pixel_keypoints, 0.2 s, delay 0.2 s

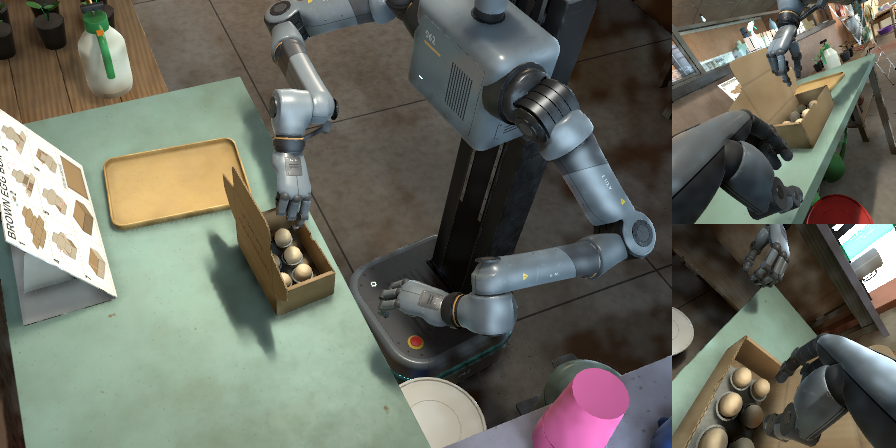R -96 -22 1498, -26 69 67, 28 72 -63, 24, tips 17 19 124, 26 74 125, 6 44 75, -13 40 67. L 133 163 1426, -28 36 89, 88 47 9, 31, tips 17 -23 124, 26 -71 125, 6 -70 124, -15 -71 121. Base. Camera 2080, 4 -64 -76

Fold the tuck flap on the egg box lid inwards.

R466419500450466505457500495t500481501i502519502m500513530r500504526 L589596500575628500555613500t500499499i500500500r500500500 B500500500
